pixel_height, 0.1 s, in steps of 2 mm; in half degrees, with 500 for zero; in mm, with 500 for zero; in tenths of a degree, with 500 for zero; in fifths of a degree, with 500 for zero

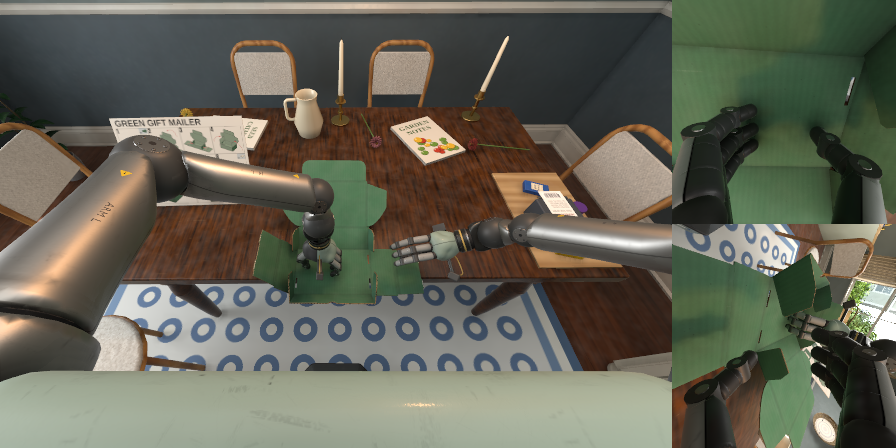R 185 640 338, -87 49 -1, -46 -82 -34, 62, tips 0 -40 145, 23 39 147, 0 39 147, -23 39 147. L -49 716 343, -3 100 0, -100 -3 3, 59, tips 0 39 145, 23 -39 147, 0 -37 147, -23 -38 146. Base. Head 0 55. Camera 1498, 0 82 57, 100 0 0

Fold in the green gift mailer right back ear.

R401254430489503502520t500488500i500511500m500511500r500511500 L319266386500500503508t500500500i500502501m500492501r500490501 B500500500 E500500
